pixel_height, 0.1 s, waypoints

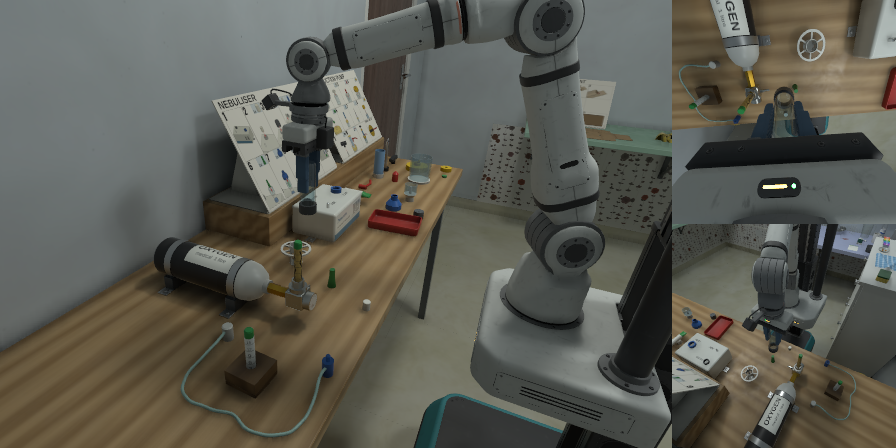R -42 285 740, 0 100 0, 43 0 90, 29. Camera 532, 2 45 89, 100 -4 0

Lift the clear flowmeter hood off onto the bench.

R307219157501531500471
